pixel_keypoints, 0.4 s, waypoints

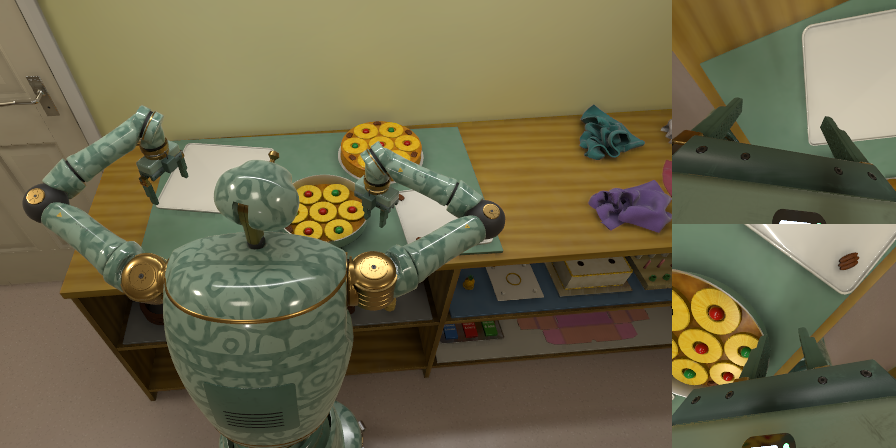R 108 -15 1325, 2 68 74, 79 44 -43, 40. L -461 -104 1325, 1 67 74, 48 -66 58, 110. Base. Camera 1078, -2 -67 -75

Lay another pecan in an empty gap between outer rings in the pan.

R589461509574502506594513510 L321393500349422500318465500 B500500500
